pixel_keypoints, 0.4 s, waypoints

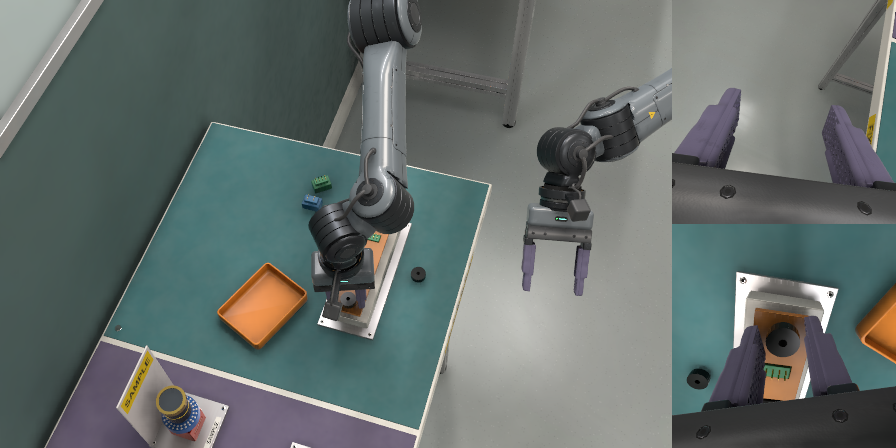R 19 123 1374, 8 53 84, -100 6 5, 34. L 339 94 1301, -6 98 17, -99 -8 14, 68. Base. Camera 1302, -8 -53 -85

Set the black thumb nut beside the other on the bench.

R505555500521610499500608501 L722475500 B500500500
